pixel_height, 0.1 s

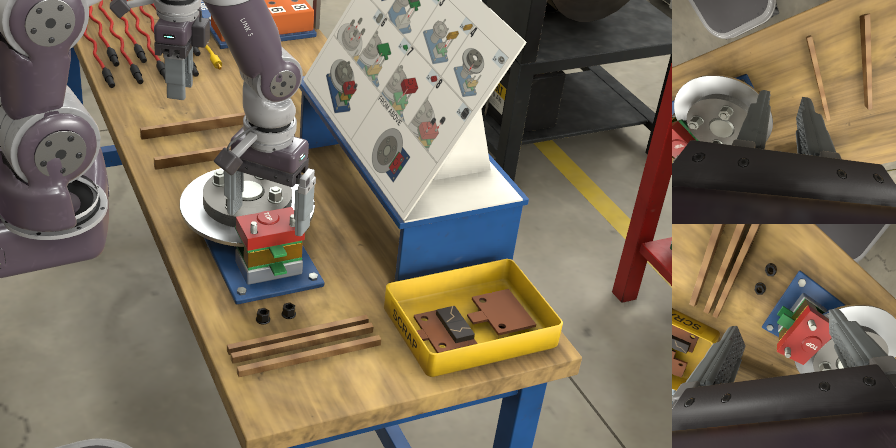R -43 911 1262, 1 100 1, -91 0 41, 94. L -198 880 1553, 0 100 0, 16 0 99, 31. Base. Camera 1070, 3 59 81, 100 -6 0

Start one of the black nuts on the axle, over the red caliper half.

R264234143499548501460 L179084190500500500500 B500500500
